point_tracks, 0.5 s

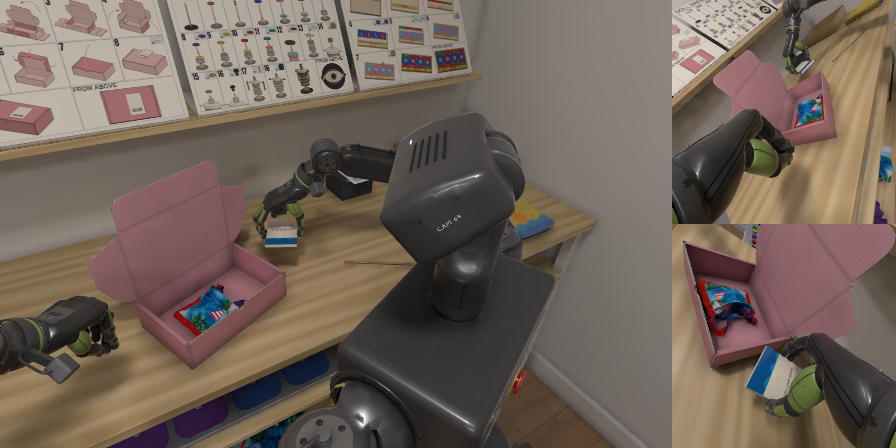R -133 19 1024, -3 82 57, -100 0 -5, 71, tips 15 3 124, 24 89 125, 6 89 125, -10 42 56, -22 42 51. L -373 196 690, 5 63 77, -25 76 -60, 0, tips 14 -40 123, 22 -49 125, 4 -51 125, -13 -51 121, -27 -53 109. Base. Camera 1466, 2 -82 -57
0: (278.3, 188.1, 0.956)
1: (299.2, 231.0, 1.027)
2: (261.5, 230.9, 1.022)
3: (0.015, 0.003, 0.124)
4: (0.024, 0.089, 0.125)
5: (0.006, 0.089, 0.125)
6: (-0.010, 0.042, 0.056)
7: (-0.022, 0.042, 0.051)
10: (68.0, 307.9, 0.597)
11: (103.8, 348.6, 0.683)
12: (110.8, 337.2, 0.696)
13: (0.014, -0.040, 0.123)
14: (0.022, -0.049, 0.125)
15: (0.004, -0.051, 0.125)
16: (-0.013, -0.051, 0.121)
17: (-0.027, -0.053, 0.109)
base: (0.000, 0.000, 0.000)

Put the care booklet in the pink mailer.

0: (256.2, 201.4, 0.913)
1: (274.7, 248.9, 0.972)
2: (245.0, 241.8, 0.990)
3: (0.015, 0.011, 0.125)
4: (0.023, 0.085, 0.125)
5: (0.006, 0.084, 0.125)
6: (-0.011, 0.042, 0.057)
7: (-0.021, 0.041, 0.052)
10: (67.7, 308.2, 0.597)
11: (103.6, 348.7, 0.683)
12: (110.6, 337.4, 0.696)
13: (0.015, -0.043, 0.122)
14: (0.022, -0.050, 0.125)
17: (-0.027, -0.054, 0.109)
